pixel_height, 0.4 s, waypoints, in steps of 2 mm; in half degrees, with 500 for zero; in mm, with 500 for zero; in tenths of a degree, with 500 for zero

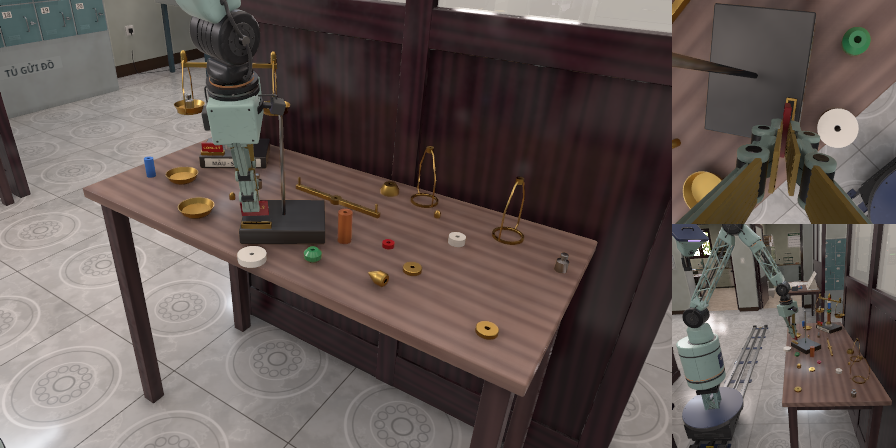R -163 503 959, 4 99 17, 3 16 -99, 5. Base. Camera 1365, 1 50 86, 100 -2 0

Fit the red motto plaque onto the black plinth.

R250204425499499499495 B500500500
